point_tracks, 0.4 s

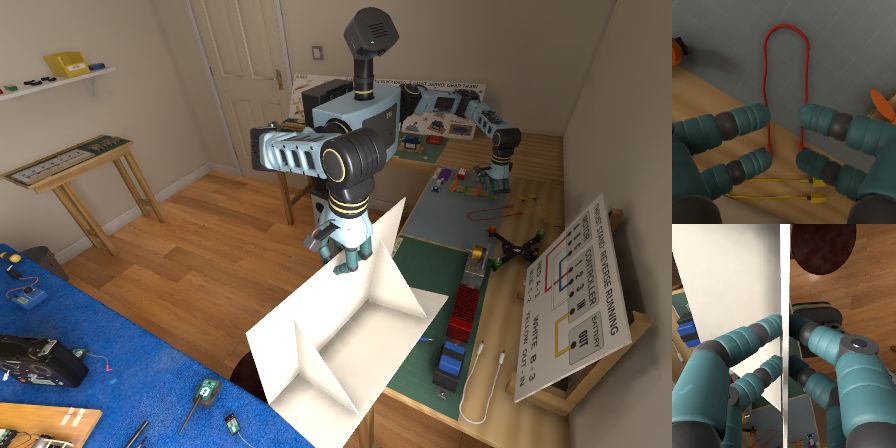R 11 68 574, -5 71 70, -76 -49 43, 0, tips 19 -5 130, 19 6 130, -19 6 130, -19 -6 130. L 589 -116 1193, 7 78 62, -12 -61 78, 16, tips 19 16 109, 19 -16 109, -19 -16 109, -19 16 109. Base. Camera 800, -8 -78 -62
0: (346.0, 211.9, 0.489)
1: (345.0, 263.0, 0.569)
2: (336.6, 257.1, 0.578)
3: (0.019, -0.005, 0.130)
4: (0.019, 0.006, 0.130)
5: (-0.019, 0.006, 0.130)
6: (-0.019, -0.006, 0.130)
10: (497.9, 164.2, 1.118)
11: (487.5, 190.0, 1.207)
12: (492.3, 195.0, 1.179)
13: (0.019, 0.016, 0.109)
14: (0.019, -0.016, 0.109)
15: (-0.019, -0.016, 0.109)
16: (-0.019, 0.016, 0.109)
base: (0.000, 0.000, 0.000)

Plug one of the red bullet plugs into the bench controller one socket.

0: (346.6, 211.5, 0.489)
1: (345.5, 262.8, 0.569)
2: (337.1, 256.9, 0.577)
3: (0.019, 0.022, 0.111)
4: (0.019, -0.035, 0.090)
5: (-0.019, -0.035, 0.091)
6: (-0.019, 0.035, 0.093)
10: (517.8, 178.8, 1.142)
11: (506.5, 203.1, 1.231)
12: (511.7, 208.4, 1.203)
13: (0.019, 0.017, 0.109)
16: (-0.019, 0.017, 0.109)
